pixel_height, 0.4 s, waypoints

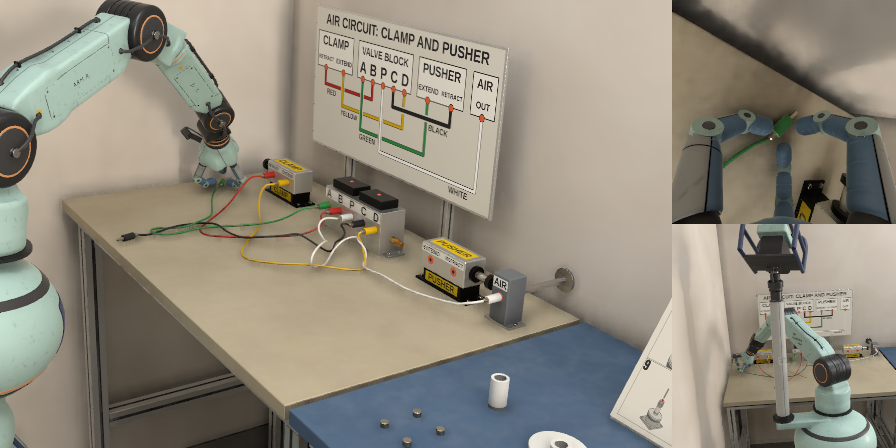R -241 654 2086, 1 81 59, 87 -30 40, 28, tips 0 -22 133, 19 11 133, -19 11 133. Base. Camera 671, 2 34 94, 100 -4 0

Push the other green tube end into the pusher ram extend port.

R221181010500500500501t500499499i500500500m500500500 B500500500
